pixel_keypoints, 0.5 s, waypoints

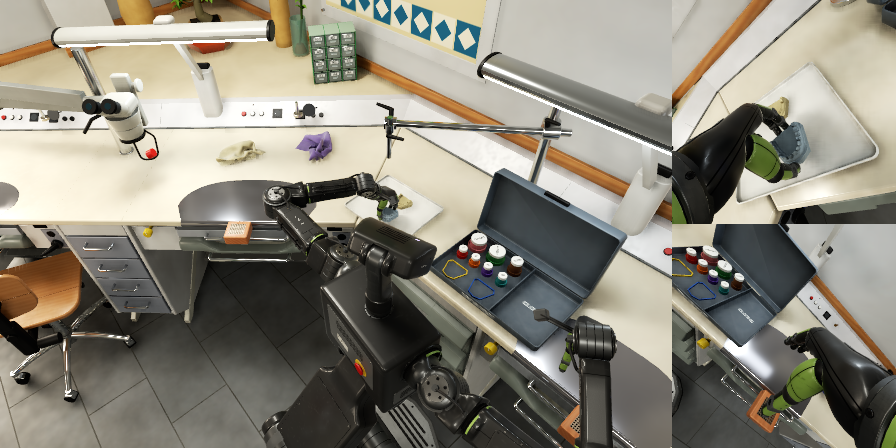R 554 291 1051, 6 70 71, 63 -58 52, 96, tips 15 -12 123, 21 106 124, 4 106 125, -13 107 122, -28 104 102. L 189 -45 1675, 6 70 72, -67 56 -49, 55, tips 15 -11 124, 24 -82 125, 6 -80 125, -10 -41 56, -22 -42 51. Base. Camera 1235, -6 -70 -71

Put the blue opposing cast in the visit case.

R751642500725711500742657500 L569458459562502463572489458t502483498i499511499m499507499r499498499l500500500 B500500500
